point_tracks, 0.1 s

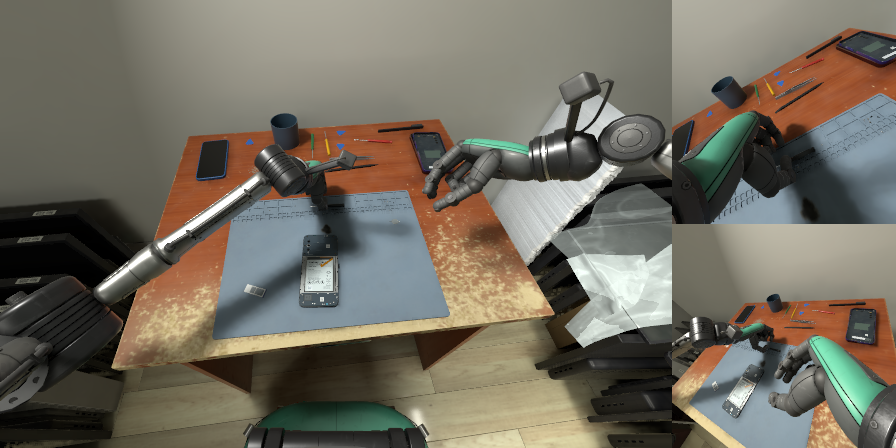R 153 -52 444, -73 59 34, -22 -67 71, 19, tips 15 16 124, 21 49 123, 4 50 122, -8 26 78, -19 29 78. L -26 -58 641, 26 57 78, 5 80 -60, 8, tips 18 -31 106, 18 -63 108, 6 -44 74, -10 -41 66, -22 -39 60. Base. Head 0 44. Camera 1258, 0 -60 -80
0: (501.4, 137.4, 0.403)
1: (436.8, 197.7, 0.430)
2: (425.6, 183.3, 0.457)
3: (0.015, 0.016, 0.124)
4: (0.021, 0.049, 0.123)
5: (0.004, 0.050, 0.122)
6: (-0.008, 0.026, 0.078)
7: (-0.019, 0.029, 0.078)
10: (305.9, 158.9, 0.547)
11: (323.8, 202.4, 0.633)
12: (323.5, 193.5, 0.649)
13: (0.018, -0.031, 0.106)
14: (0.018, -0.063, 0.108)
15: (0.006, -0.044, 0.074)
16: (-0.010, -0.041, 0.066)
17: (-0.022, -0.039, 0.060)
base: (0.000, 0.000, 0.000)
head: (0.003, 0.766)

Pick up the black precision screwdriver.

0: (501.4, 137.4, 0.403)
1: (436.8, 197.6, 0.430)
2: (425.6, 183.3, 0.457)
3: (0.015, 0.015, 0.124)
5: (0.004, 0.050, 0.121)
6: (-0.009, 0.029, 0.073)
7: (-0.017, 0.030, 0.072)
10: (307.2, 164.3, 0.553)
11: (324.9, 206.7, 0.639)
12: (324.5, 197.7, 0.655)
14: (0.018, -0.064, 0.108)
15: (0.006, -0.043, 0.074)
16: (-0.010, -0.041, 0.067)
17: (-0.021, -0.039, 0.060)
head: (0.004, 0.766)
